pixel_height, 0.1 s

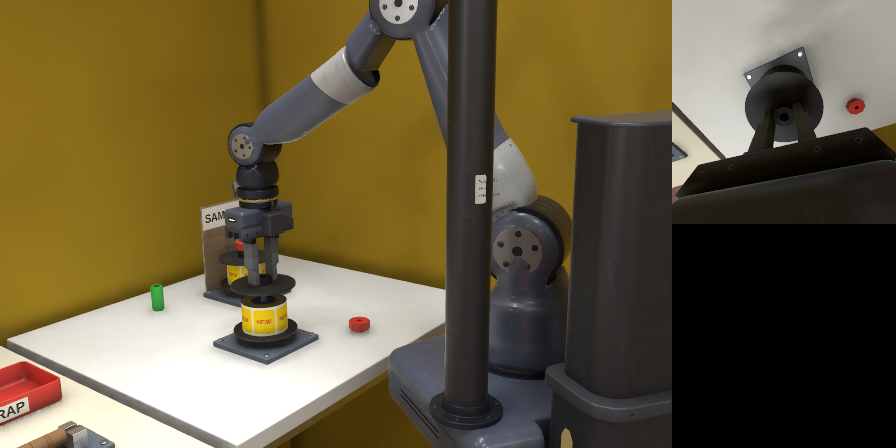R -134 367 1155, 0 100 0, 70 0 72, 28. Camera 491, -1 24 97, 100 3 0

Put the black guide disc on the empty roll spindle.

R262280113500500500491
